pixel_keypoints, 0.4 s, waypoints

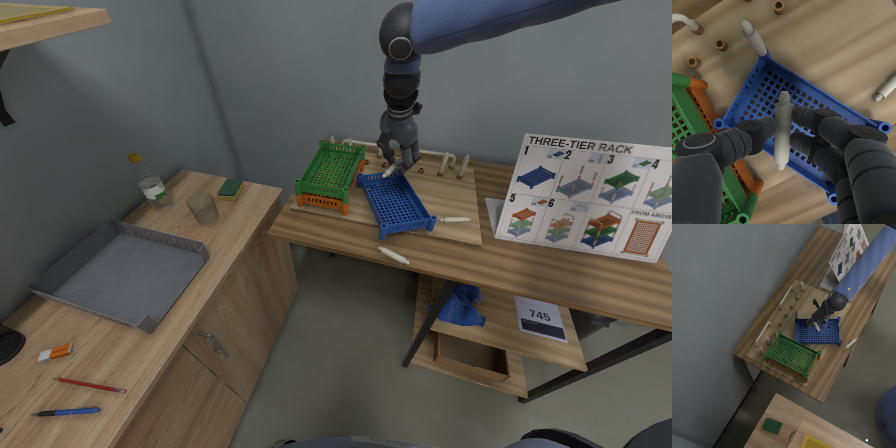R 180 -182 810, 15 48 86, 66 60 -45, 13, tips 0 -19 176, 15 16 177, -15 17 177. Base. Camera 628, 0 -69 -72

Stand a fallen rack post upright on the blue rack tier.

R581387394574412419580417431t500505498i500496498m500496498 B500500500
